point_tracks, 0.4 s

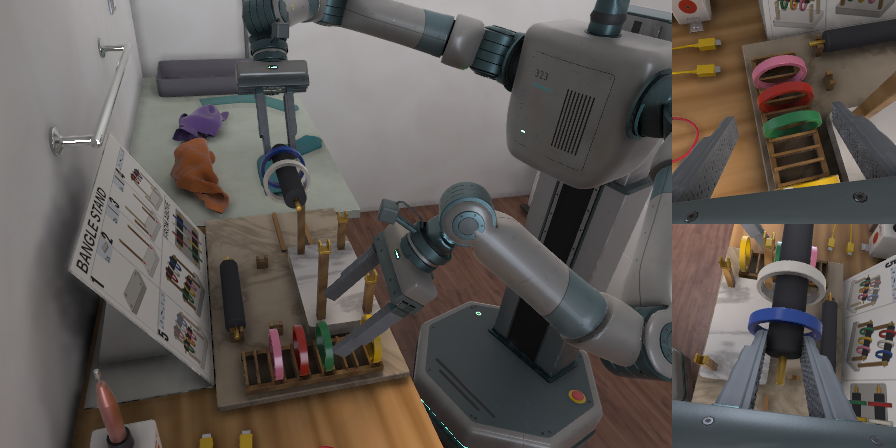R -103 -131 917, 11 99 -4, -97 10 -22, 35. L 4 147 772, -66 62 42, -14 -65 75, 98. Base. Camera 682, 4 -83 -56
0: (272.5, 87.9, 0.922)
1: (294.0, 150.9, 0.923)
2: (264.5, 152.9, 0.911)
10: (392.1, 273.1, 0.722)
11: (332.2, 289.5, 0.816)
12: (343.0, 350.0, 0.728)
base: (0.000, 0.000, 0.000)

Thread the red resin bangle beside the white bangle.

0: (272.5, 87.6, 0.922)
1: (285.0, 151.2, 0.919)
2: (273.7, 152.0, 0.915)
10: (368.9, 283.6, 0.749)
11: (309.9, 301.7, 0.836)
12: (326.9, 362.0, 0.750)
